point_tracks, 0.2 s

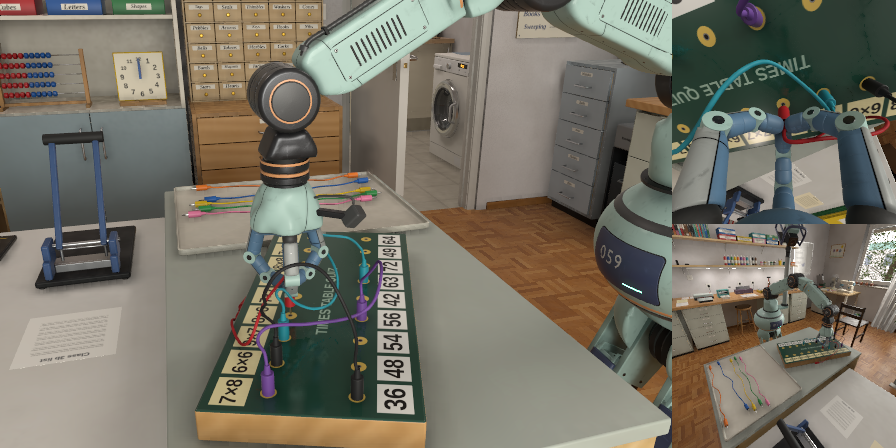R -63 86 749, -1 93 37, -76 24 -60, 3, tips 0 -10 131, 9 5 131, -8 3 131. Base. Camera 436, 0 -93 -37
0: (284.9, 202.3, 0.704)
1: (294.3, 285.3, 0.756)
2: (280.3, 290.6, 0.742)
3: (0.000, -0.010, 0.131)
4: (0.009, 0.005, 0.131)
5: (-0.008, 0.003, 0.131)
base: (0.000, 0.000, 0.000)

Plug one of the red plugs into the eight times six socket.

0: (284.2, 205.3, 0.706)
1: (292.8, 288.1, 0.757)
2: (280.5, 292.8, 0.745)
3: (0.000, -0.006, 0.128)
4: (0.002, 0.001, 0.126)
5: (-0.001, 0.000, 0.125)
